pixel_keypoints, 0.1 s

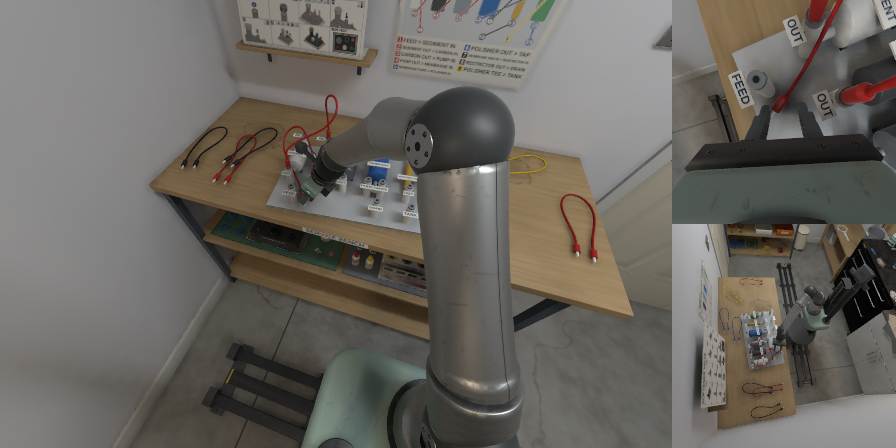R -86 -87 794, -41 33 85, 51 -69 51, 40. Base. Camera 1423, 0 -59 -80

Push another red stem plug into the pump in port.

R484430512464467511475450510 B500500500
